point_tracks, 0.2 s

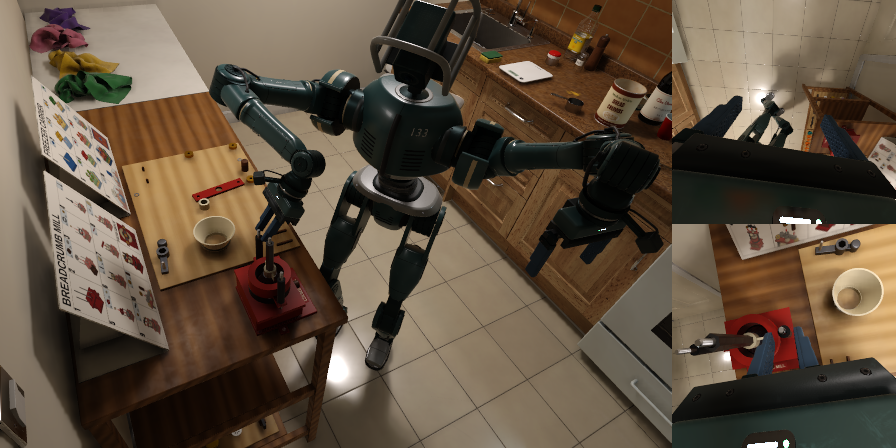R -175 19 1077, -54 73 41, -46 -67 58, 28. L 394 67 780, -10 70 70, -94 16 -29, 110. Base. Camera 989, 10 -70 -71
0: (287.6, 193.0, 1.028)
1: (266.5, 237.5, 1.063)
2: (259.2, 224.0, 1.091)
10: (595.0, 211.6, 0.695)
11: (529.8, 268.1, 0.761)
12: (589.1, 254.5, 0.798)
base: (0.000, 0.000, 0.000)

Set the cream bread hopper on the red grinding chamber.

0: (290.3, 177.1, 1.005)
1: (269.2, 223.0, 1.043)
2: (261.2, 209.5, 1.070)
10: (595.2, 211.5, 0.696)
11: (530.0, 267.9, 0.761)
12: (589.3, 254.4, 0.799)
